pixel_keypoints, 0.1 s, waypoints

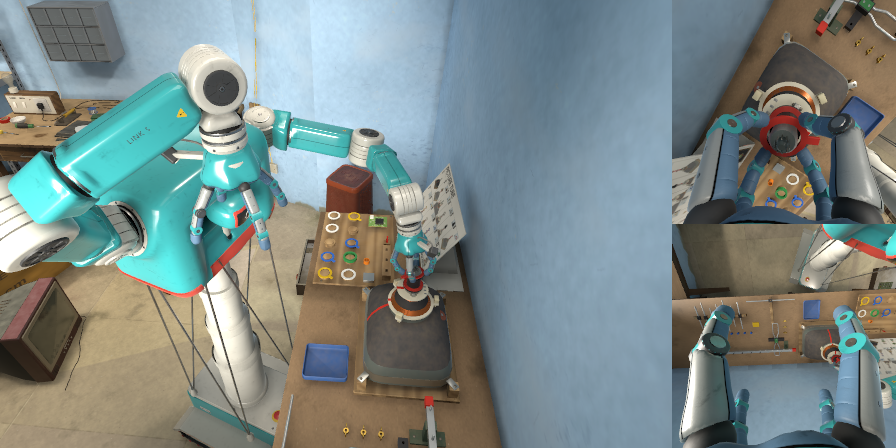R -145 -10 628, 2 77 64, 80 -39 46, 126, tips 0 -73 123, 72 0 123, 0 72 123, -72 0 123. L 204 123 1063, 19 85 50, -30 53 -79, 47, tips 0 30 123, 30 0 123, 0 -30 123, -30 0 123. Base. Camera 1806, -1 -77 -63

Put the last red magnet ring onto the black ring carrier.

R391386502361518500446463502 L572514502575581508579562496t500494498i491501497m500508498r509500498 B501500500
